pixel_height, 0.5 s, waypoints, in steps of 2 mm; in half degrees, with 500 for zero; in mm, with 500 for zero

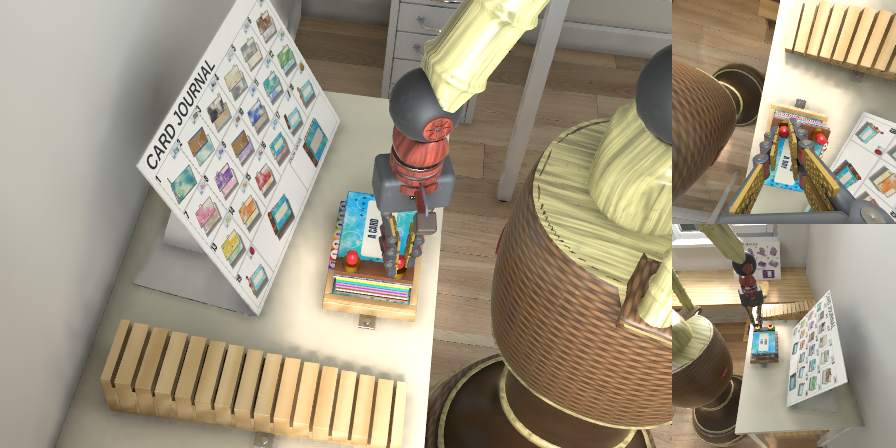R 130 959 746, 0 100 1, -99 0 -15, 14. Camera 1876, 3 77 64, 100 -5 0

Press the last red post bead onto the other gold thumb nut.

R399259452500500500487
